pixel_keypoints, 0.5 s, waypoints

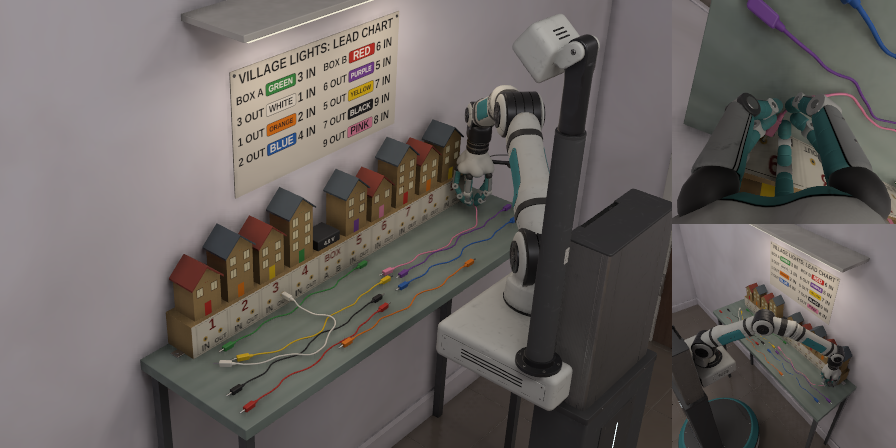R 374 -70 2780, -3 86 51, -87 23 -43, 17, tips 0 -16 147, 16 -5 147, 9 13 147, -9 15 147, -16 -6 147. Base. Camera 2229, 1 -86 -50

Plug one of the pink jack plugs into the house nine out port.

R637402500637459500628462501t500500500i500500500m500500500r497479491l508519492
